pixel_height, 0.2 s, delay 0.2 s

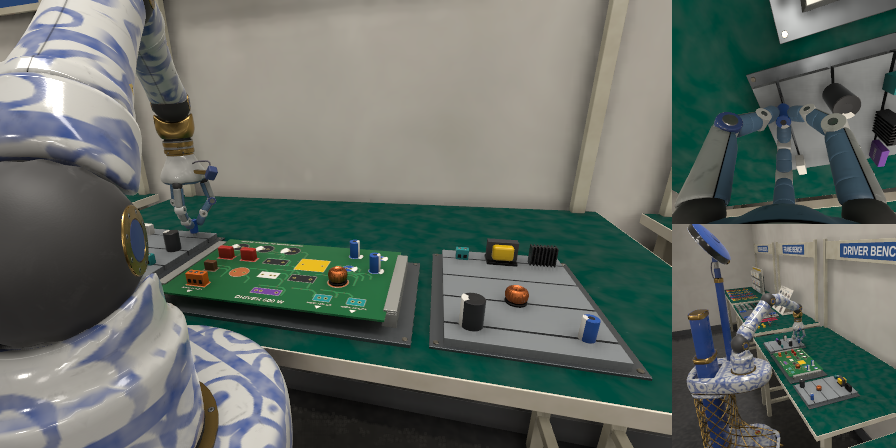R -333 242 747, 0 100 0, -87 0 -49, 12, tips 0 -15 146, 12 6 146, -12 7 146. Base. Camera 299, -1 33 94, 100 4 0

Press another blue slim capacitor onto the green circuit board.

R200198110499530500489t500517491i477487484m522487484 B500500500
